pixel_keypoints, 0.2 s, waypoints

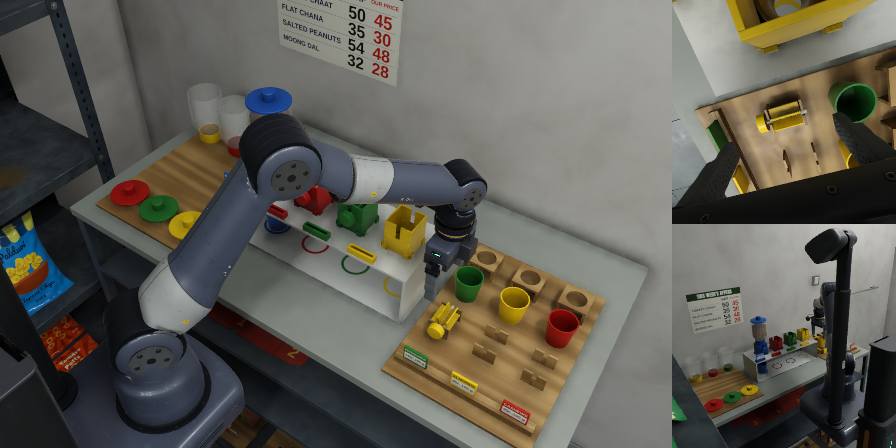R 206 99 1212, 0 73 68, 58 -56 60, 100. Base. Camera 1053, 1 -72 -69

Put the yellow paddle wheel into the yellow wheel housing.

R618542519594636519623578518 B500500500
